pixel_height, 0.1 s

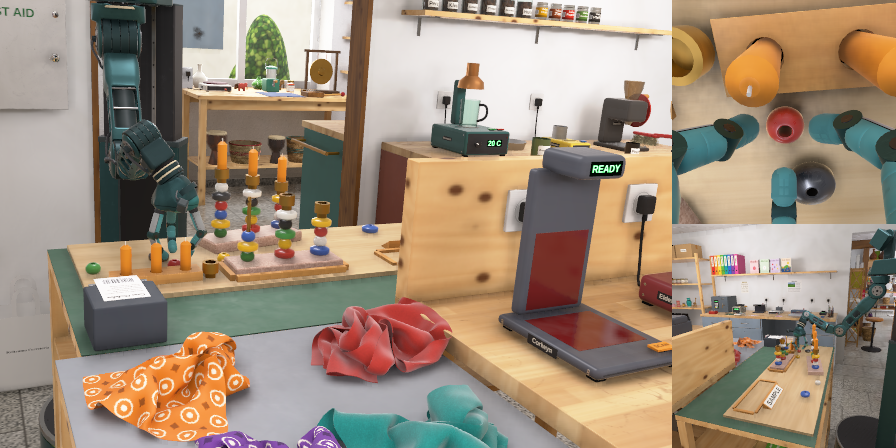R -313 469 1475, 0 100 0, -99 0 15, 39, tips 0 -28 152, 24 14 152, -24 14 152. Base. Camera 525, 2 26 97, 100 -6 0

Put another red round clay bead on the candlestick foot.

R174252049500500500501t500500500i499500500m500500500 B500500500
